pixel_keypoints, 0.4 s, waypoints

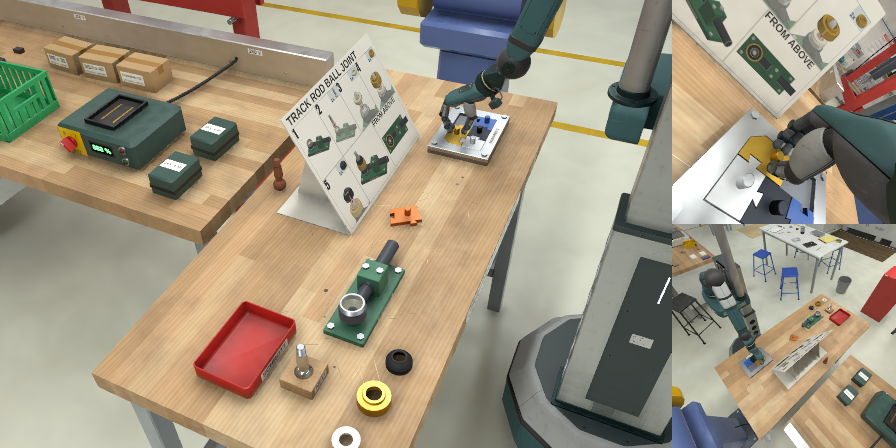R 312 -248 1633, 5 71 70, -88 -29 36, 18, tips 15 28 124, 25 61 126, 7 62 125. Base. Camera 961, -4 -74 -67

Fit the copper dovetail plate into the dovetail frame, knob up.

R623292497628355496611349498t500499500i499506500m500505500 B500500500
